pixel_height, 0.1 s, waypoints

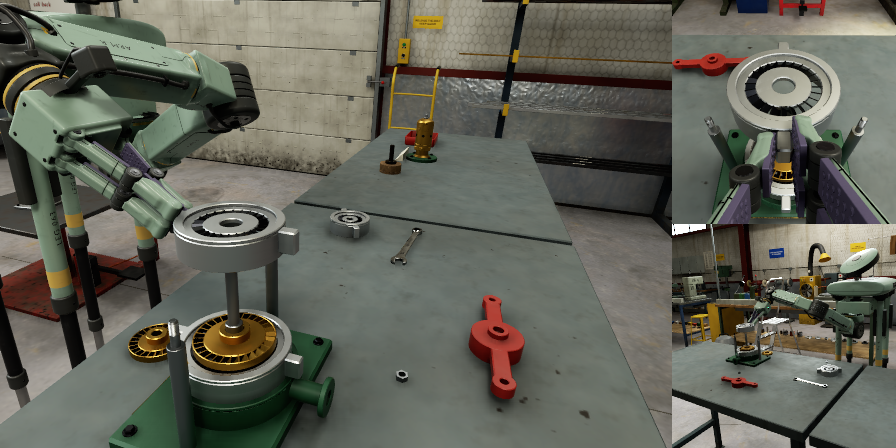R -160 151 394, 77 58 -25, -31 0 -95, 12. Base. Camera 359, 2 38 92, 100 -4 0

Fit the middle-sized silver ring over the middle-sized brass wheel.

R163215200500500500488 B500500500
